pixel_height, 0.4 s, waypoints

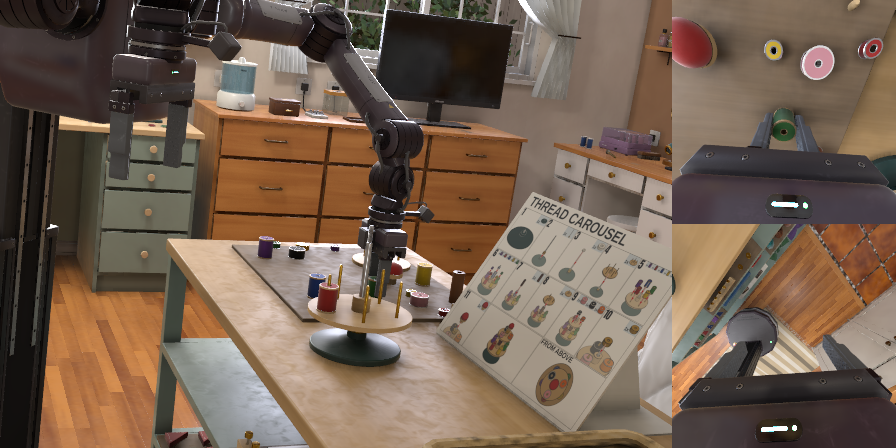R -192 203 1108, -1 100 0, -33 0 -94, 110. L 142 510 1777, 0 100 0, 38 0 -92, 30. Base. Camera 542, 3 22 98, 99 -13 0

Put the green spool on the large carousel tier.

R146161339500500500500 L389256122500500500470 B500500500
